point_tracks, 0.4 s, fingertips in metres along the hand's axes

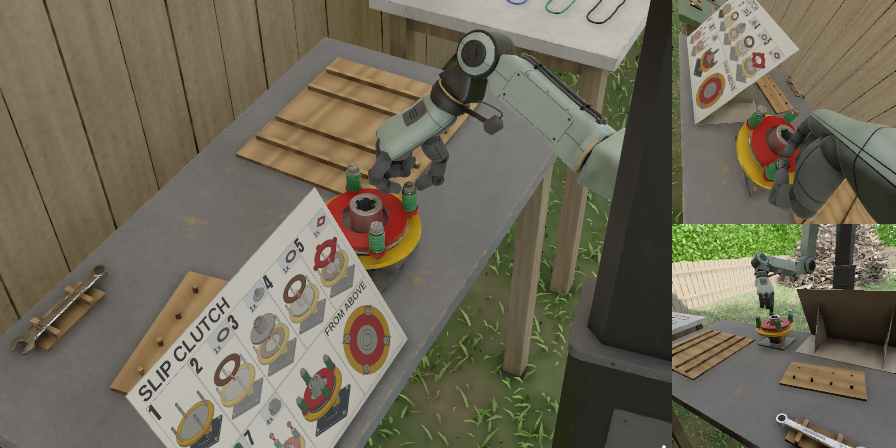R 118 -56 1508, 6 72 69, -99 14 -7, 11, tips 22 35 129, 23 77 131, 8 52 89, -13 49 79. Base. Camera 1149, -6 -72 -69
0: (406.9, 131.0, 1.425)
1: (416.4, 187.5, 1.509)
2: (398.0, 190.1, 1.507)
3 thumb: (0.022, 0.035, 0.129)
4 index: (0.023, 0.077, 0.131)
5 middle: (0.008, 0.052, 0.089)
6 ring: (-0.013, 0.049, 0.079)
base: (0.000, 0.000, 0.000)

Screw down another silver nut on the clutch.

0: (405.1, 131.5, 1.424)
1: (411.2, 185.3, 1.513)
2: (401.2, 193.9, 1.500)
4 index: (0.024, 0.070, 0.131)
5 middle: (0.008, 0.052, 0.090)
6 ring: (-0.013, 0.048, 0.079)
